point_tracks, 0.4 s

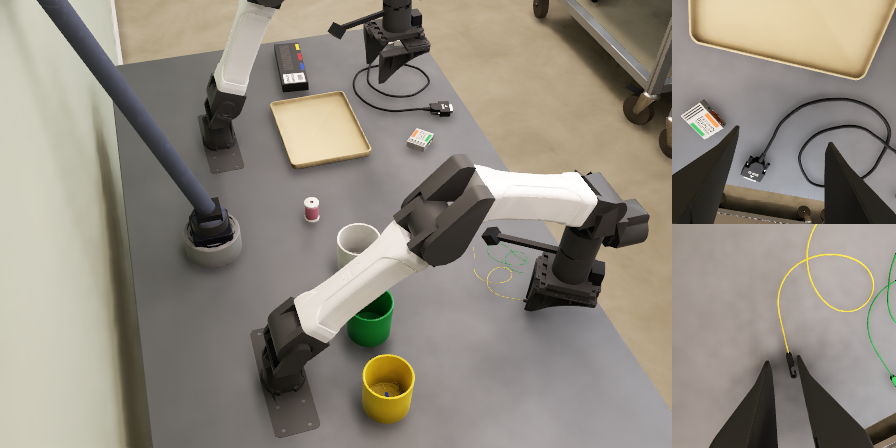R 327 129 1223, -2 70 71, 27 -68 68, 23. L 82 -323 1505, 3 71 71, -28 -67 68, 75. Camera 977, 0 -70 -72
0: (545.0, 251.5, 1.137)
1: (528.0, 309.1, 1.208)
2: (530.3, 289.9, 1.237)
10: (374.8, 14.9, 1.421)
11: (367.2, 55.7, 1.538)
12: (381.9, 79.8, 1.473)

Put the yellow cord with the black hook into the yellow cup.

0: (544.2, 251.3, 1.137)
1: (528.8, 303.3, 1.217)
2: (529.9, 294.3, 1.230)
10: (374.8, 15.0, 1.420)
11: (367.2, 55.8, 1.538)
12: (381.9, 79.9, 1.473)
